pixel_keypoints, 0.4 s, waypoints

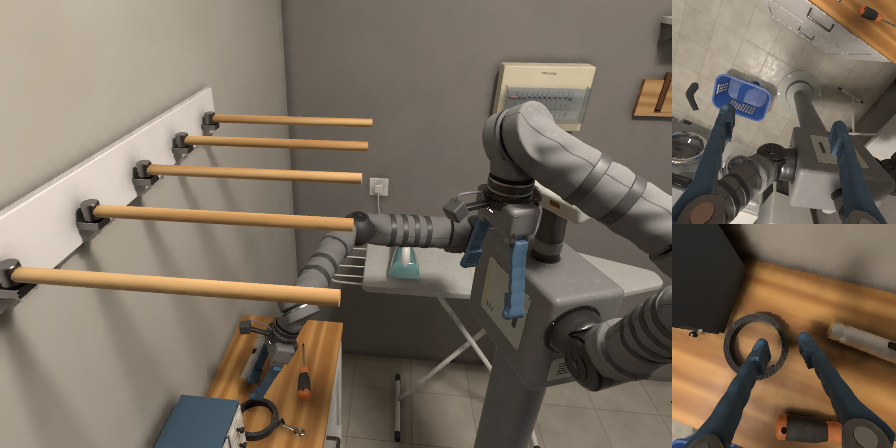R -197 400 1109, -44 84 30, -31 -46 83, 38. L 252 99 736, 1 87 49, -22 -48 85, 124. Camera 956, -1 -87 -49

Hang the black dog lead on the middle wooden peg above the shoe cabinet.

R437708518420774519416747518 L665493500
